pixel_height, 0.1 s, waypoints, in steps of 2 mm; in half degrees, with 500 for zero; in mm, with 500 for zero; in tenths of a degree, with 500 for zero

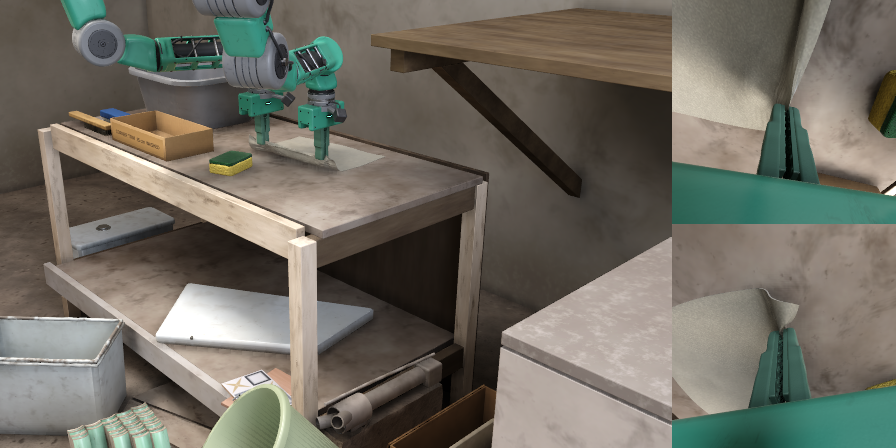R -33 524 1750, 0 100 0, -67 0 -74, 2. L -184 523 1881, 0 100 0, -67 0 -74, 3. Base. Camera 1181, 0 36 93, 100 0 0

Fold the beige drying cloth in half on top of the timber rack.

R336140348499500500499 L276127348500500501497 B500500500
